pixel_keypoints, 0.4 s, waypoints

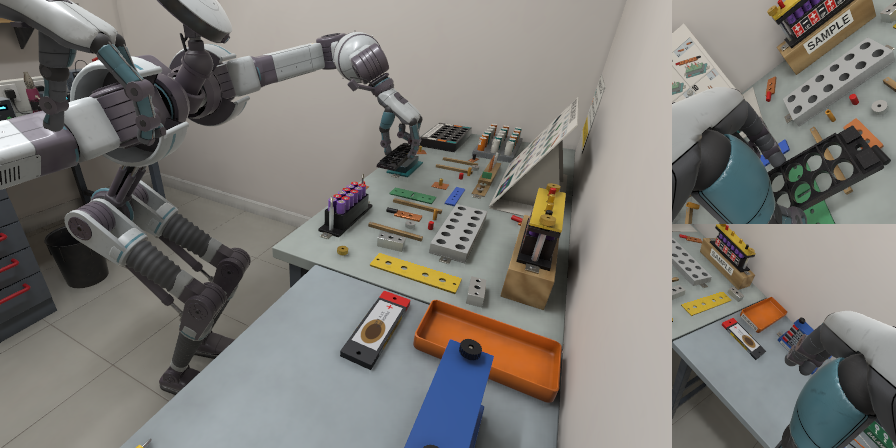R -302 -131 498, -2 87 49, 98 11 -16, 119, tips 21 -14 152, 30 130 154, 6 130 155. L 183 -210 1110, 0 86 52, -86 -26 43, 30, tips 21 -24 153, 22 -93 155, 9 -56 79. Base. Camera 1296, 2 -87 -49

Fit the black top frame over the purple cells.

R237190500t500500500 L533339411523406411535409416t501486498i502514498m500500500 B500500500
